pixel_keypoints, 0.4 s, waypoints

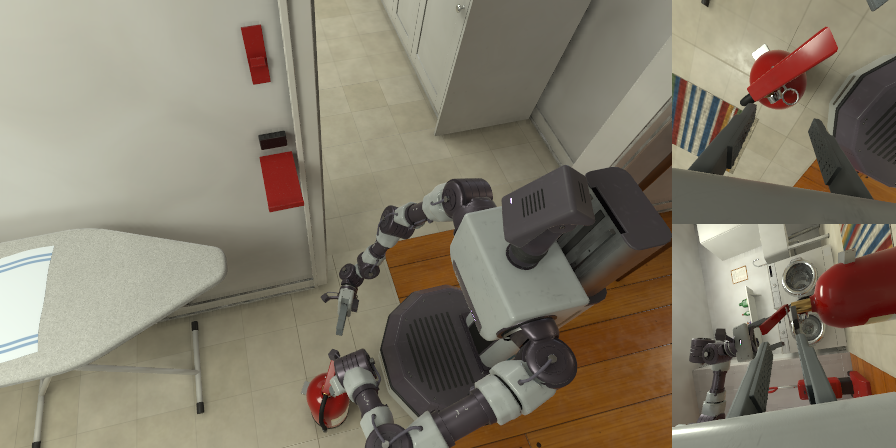R 10 363 1435, -21 76 -61, -2 62 78, 31. L 23 488 1296, -17 50 85, 89 -30 35, 70. Camera 1863, 0 -51 -86

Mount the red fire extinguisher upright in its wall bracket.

R509614501 L533733527519728524505755511
